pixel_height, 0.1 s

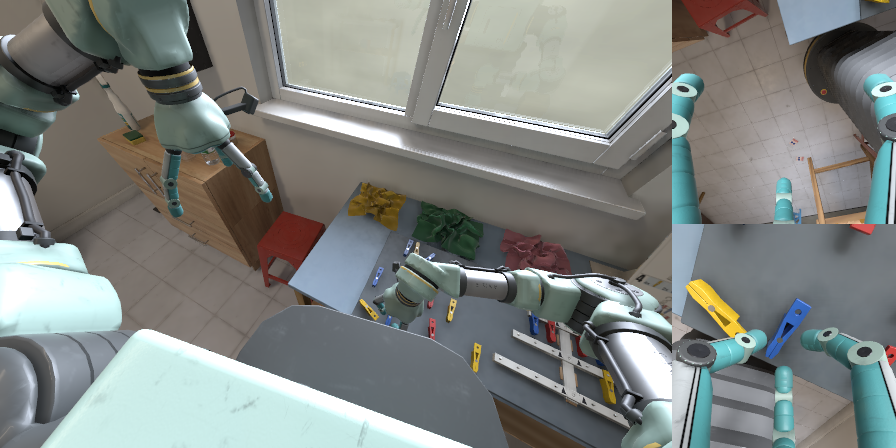R 158 632 203, -3 100 1, 88 3 -47, 35, tips 0 -26 147, 22 13 146, -22 12 146. L -199 261 308, 0 100 0, 96 0 -28, 142, tips 0 82 147, 71 -41 147, -71 -41 147. Base. Camera 679, 0 76 64, 100 0 0

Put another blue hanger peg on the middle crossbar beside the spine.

R392315046501500501501t500500500i501500500m500500500 L223185419 B500500500
